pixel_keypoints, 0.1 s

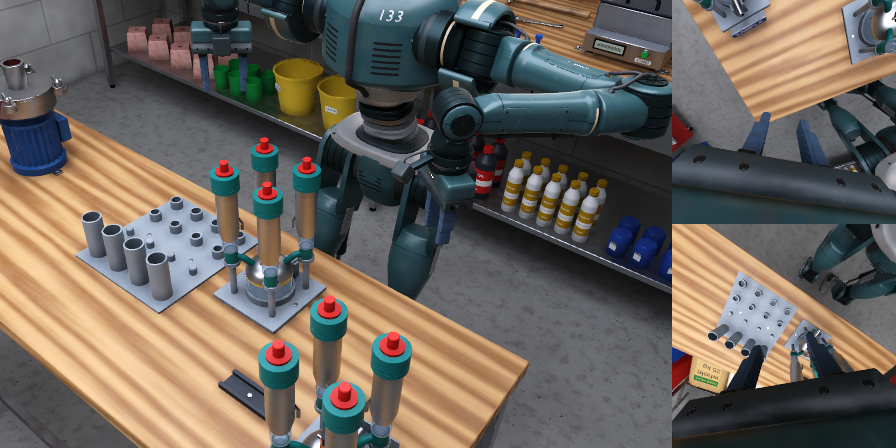R -219 -276 1276, -4 79 61, 99 -4 13, 60. L 165 7 1055, -4 79 61, -27 -60 76, 38. Base. Camera 949, 4 -79 -61

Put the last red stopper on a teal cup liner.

done
